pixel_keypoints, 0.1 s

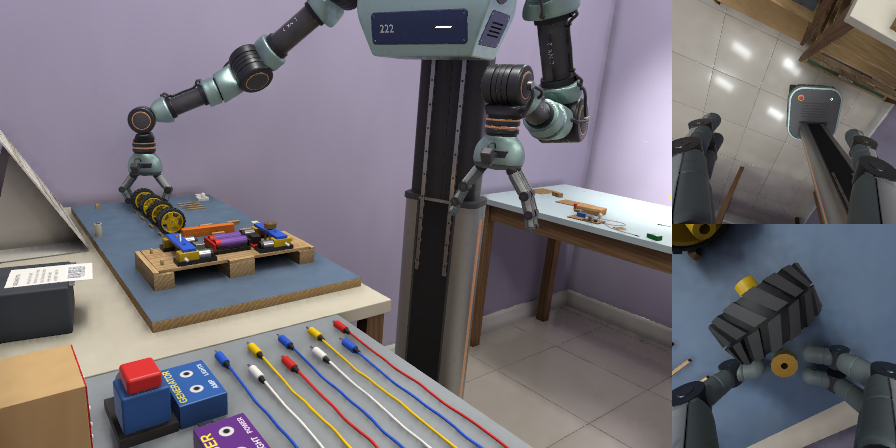R -521 -51 1445, -4 96 27, -100 -3 -4, 35, tips 0 -26 130, 12 26 131, -12 25 130. L 290 -18 975, -4 96 26, -81 -18 56, 126, tips 0 75 145, 12 -74 147, -12 -74 147. Base. Camera 379, 4 -96 -27

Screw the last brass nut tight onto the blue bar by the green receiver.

R310407500320472500304471500t500505500i500495500m500495500 L661389500 B500500500
